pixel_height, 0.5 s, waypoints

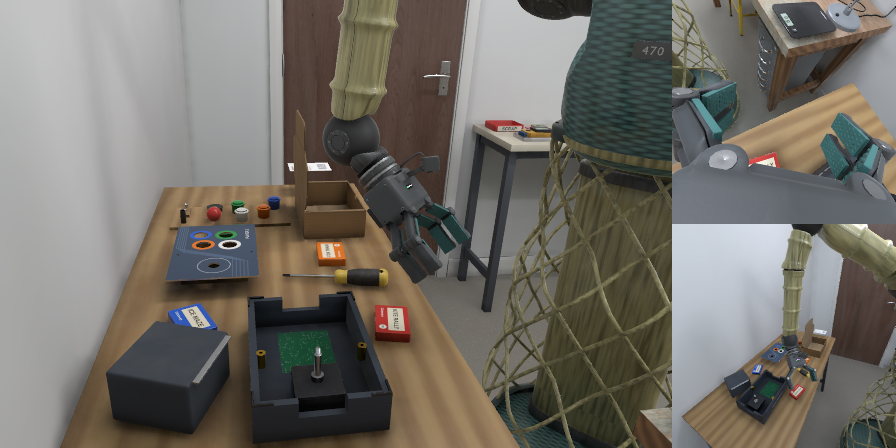R 173 345 712, 62 68 -38, -51 -1 -86, 112. Base. Camera 495, 1 38 92, 100 -3 0

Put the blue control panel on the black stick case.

R392291118504567501500 B500500500
